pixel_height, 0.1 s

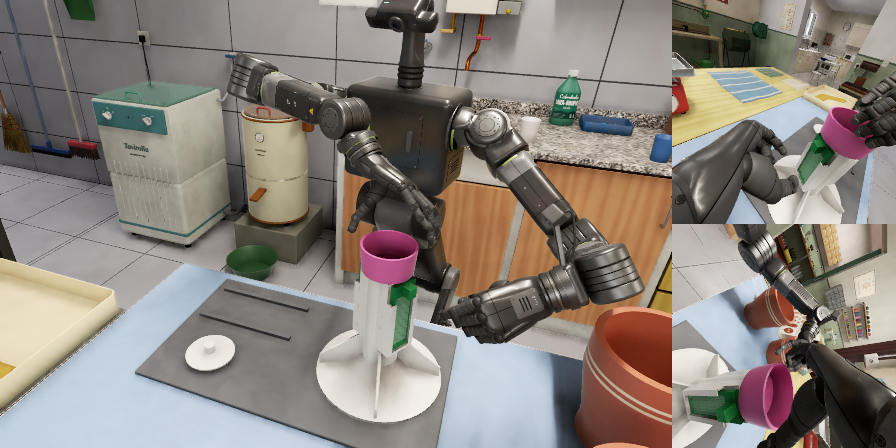R 104 392 682, -10 88 -46, 94 -7 -34, 96, tips 15 -24 116, 21 118 117, 3 118 118, -12 118 114, -28 112 97. L 202 465 577, -49 64 59, 78 2 63, 20, tips 15 -23 124, 15 -72 125, 6 -43 74, -10 -40 66, -22 -40 59. Camera 712, 1 48 88, 100 -2 0

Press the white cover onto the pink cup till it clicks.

R391226335500500500500t500499500i500500500m500500499r500499500l499503497 L455307247500500500501t501500500i500500500m500500500r500500500l500500499
